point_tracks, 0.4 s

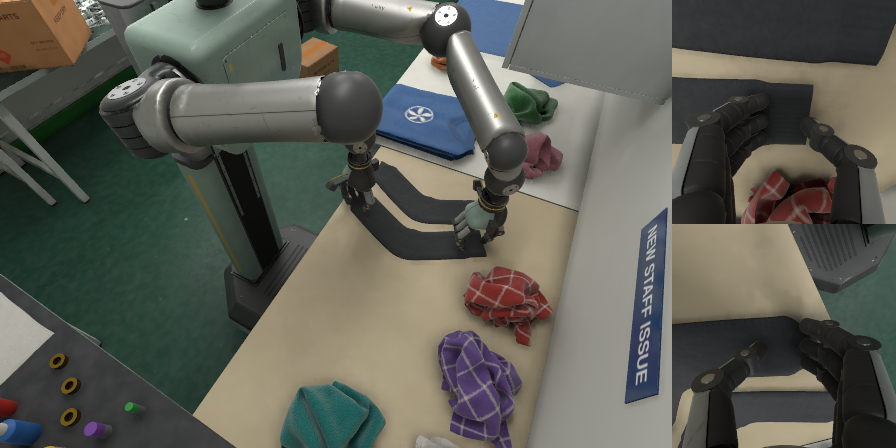R 68 -63 1012, 6 58 81, -55 -65 51, 33, tips 0 -26 145, 23 25 146, 0 25 146, -23 25 146. L 356 39 925, 4 58 81, 100 0 -6, 34, tips 0 27 145, 23 -25 147, 0 -25 147, -23 -25 147. Base. Camera 1592, -4 -59 -81
0: (358.7, 171.0, 0.915)
1: (364.6, 206.7, 0.998)
2: (353.5, 195.0, 1.026)
3: (0.000, -0.026, 0.145)
4: (0.023, 0.025, 0.146)
5: (0.000, 0.025, 0.146)
6: (-0.023, 0.025, 0.146)
10: (486.7, 209.7, 0.828)
11: (483.4, 238.0, 0.924)
12: (462.1, 237.9, 0.927)
13: (0.000, 0.027, 0.145)
14: (0.023, -0.025, 0.147)
15: (0.000, -0.025, 0.147)
16: (-0.023, -0.025, 0.147)
base: (0.000, 0.000, 0.000)

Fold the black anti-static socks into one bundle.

0: (358.5, 172.9, 0.920)
1: (364.5, 208.4, 1.003)
2: (353.3, 196.6, 1.031)
3: (0.000, -0.027, 0.145)
10: (485.5, 211.3, 0.834)
11: (482.4, 239.3, 0.930)
12: (461.3, 239.2, 0.933)
